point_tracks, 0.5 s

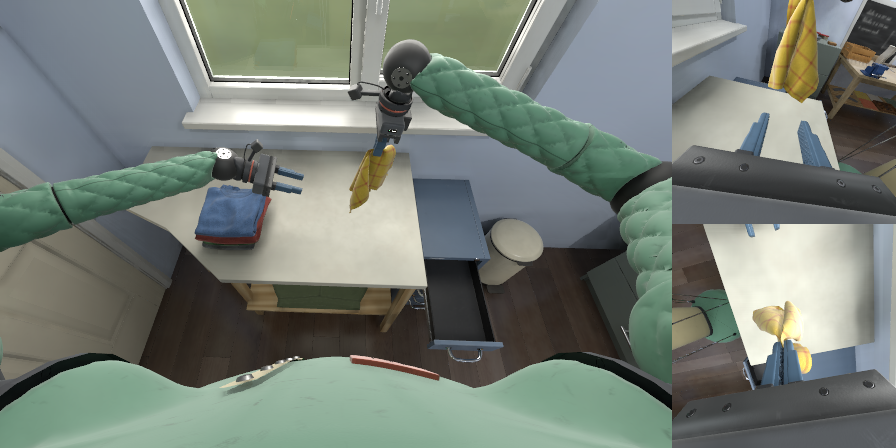R 103 -184 715, -14 52 84, 3 -85 53, 2. L -108 -117 836, 94 21 28, -3 85 -53, 41. Base. Head 0 57. Camera 1638, 0 -53 -85
0: (391.4, 107.0, 0.614)
1: (377.0, 151.9, 0.709)
2: (376.6, 145.5, 0.721)
10: (255.3, 171.7, 0.803)
11: (296.4, 190.8, 0.820)
12: (298.5, 174.4, 0.852)
base: (0.000, 0.000, 0.000)
head: (-0.002, 1.001)

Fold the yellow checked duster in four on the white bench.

0: (391.3, 107.3, 0.614)
1: (376.9, 152.5, 0.708)
2: (376.4, 145.5, 0.721)
10: (255.3, 171.8, 0.804)
11: (296.3, 190.9, 0.821)
12: (298.5, 174.5, 0.853)
head: (0.000, 1.000)
